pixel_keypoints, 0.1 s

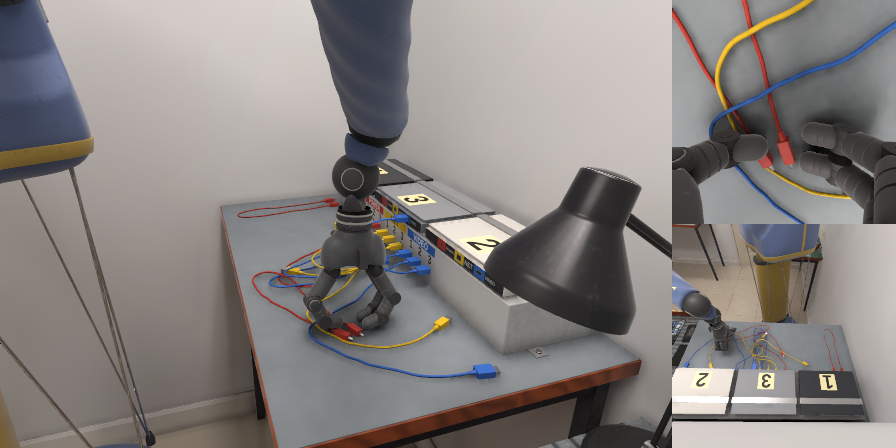R 26 178 796, -2 97 25, 95 -6 31, 29, tips 0 -26 156, 15 26 160, -15 26 160. Camera 464, -1 -93 -36

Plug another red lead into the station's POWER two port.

R516557500502656502525651499t500503503i500496500m500496500
